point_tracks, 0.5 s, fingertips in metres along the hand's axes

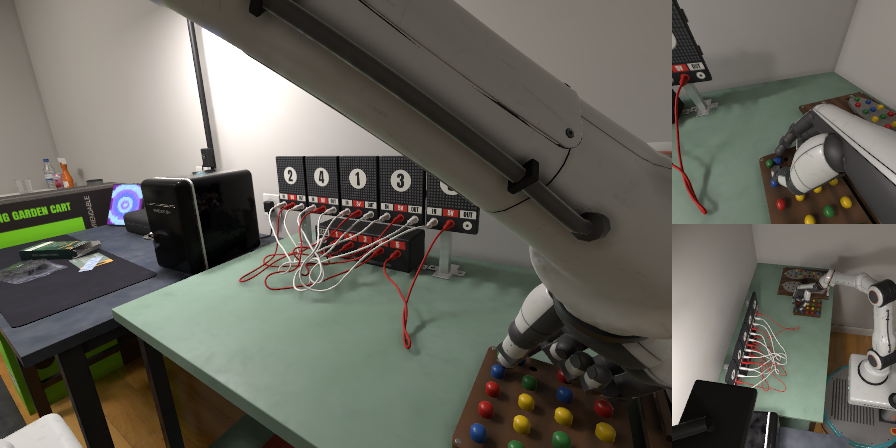R 236 164 405, -19 70 69, 95 -4 30, 6, tips 22 47 176, 30 87 178, 1 62 106, -15 57 94, -31 56 85. Base. Camera 1097, -6 -96 -28
0: (594.6, 304.0, 0.321)
1: (514.9, 355.7, 0.401)
2: (531.2, 352.2, 0.409)
3 thumb: (0.022, 0.047, 0.176)
4 index: (0.030, 0.087, 0.178)
5 middle: (0.001, 0.062, 0.106)
6 ring: (-0.015, 0.057, 0.094)
7 little: (-0.031, 0.056, 0.085)
base: (0.000, 0.000, 0.000)

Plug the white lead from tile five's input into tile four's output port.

0: (594.0, 307.9, 0.323)
1: (513.6, 358.9, 0.402)
2: (532.5, 354.9, 0.411)
3 thumb: (0.021, 0.043, 0.177)
5 middle: (0.000, 0.062, 0.106)
7 little: (-0.030, 0.056, 0.085)
